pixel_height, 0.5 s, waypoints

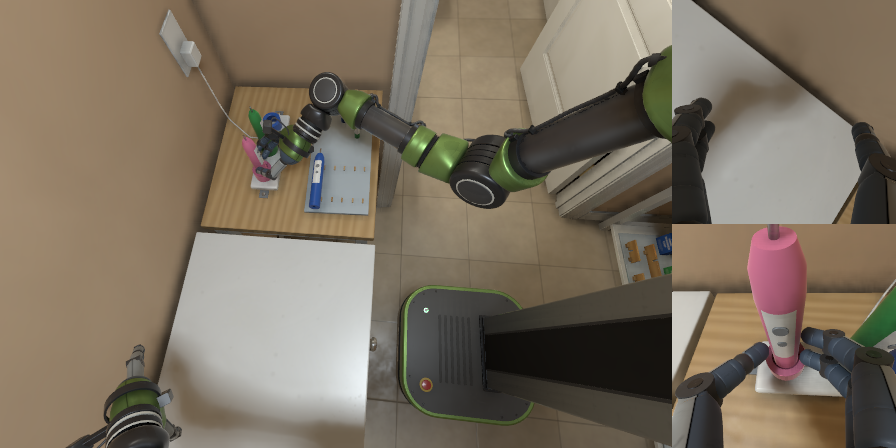R -225 681 422, -80 60 1, 0 -3 100, 29, tips 0 -23 144, 12 24 146, -12 22 146. L -344 593 -73, -39 92 7, -39 -24 89, 126, tips 0 75 145, 12 -74 147, -12 -74 147. Base. Camera 761, -6 93 35, 100 7 0

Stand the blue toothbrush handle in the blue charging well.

R278157099476523480505t500497501i500500500m500503500 L152393168500500500500 B500500500
